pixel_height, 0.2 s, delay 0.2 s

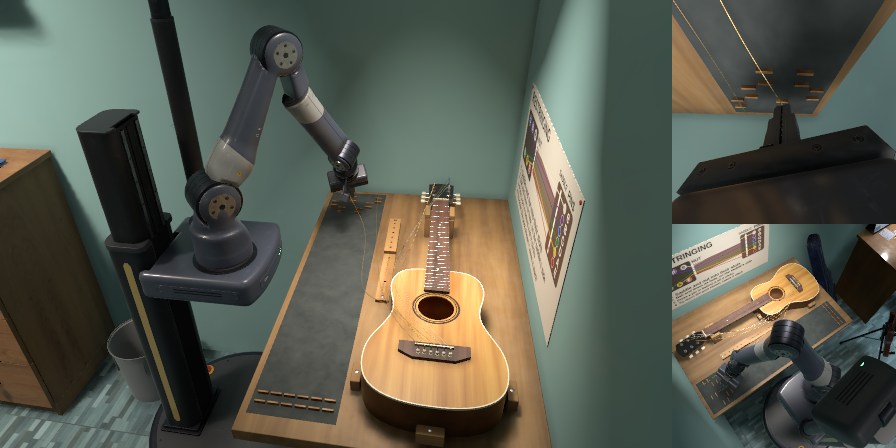R 10 761 1360, 6 84 54, -98 15 -12, 1. Base. Camera 816, -2 54 84, 100 4 0

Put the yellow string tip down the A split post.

R365188072485457477499 B500500500
